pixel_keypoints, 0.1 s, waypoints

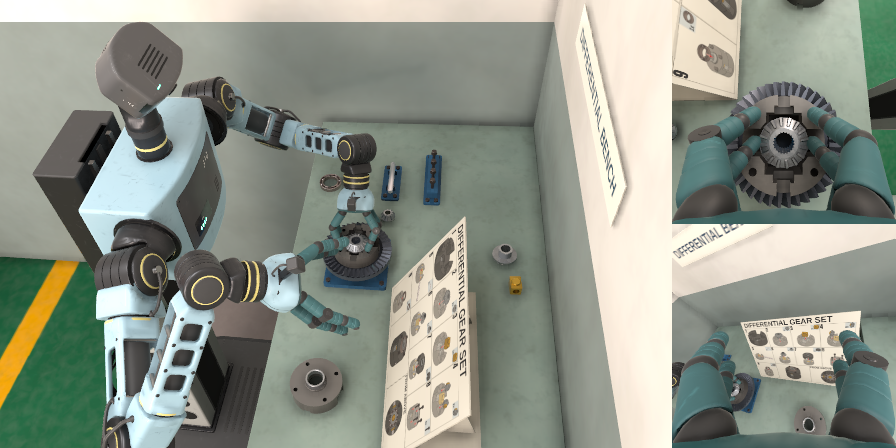R 7 96 978, 88 8 47, 11 92 -38, 112, tips 19 -66 131, 19 66 131, -19 66 131, -19 -66 131. L 45 44 1463, -1 96 29, -99 -5 15, 47, tips 19 32 131, 19 -32 131, -19 -34 131, -19 34 131. Base. Camera 1223, -8 -66 -75

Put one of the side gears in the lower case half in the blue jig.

R432586500499531500509653500 L519452500500524501536528499t500512500i500488500m500516497r500485497 B500499500
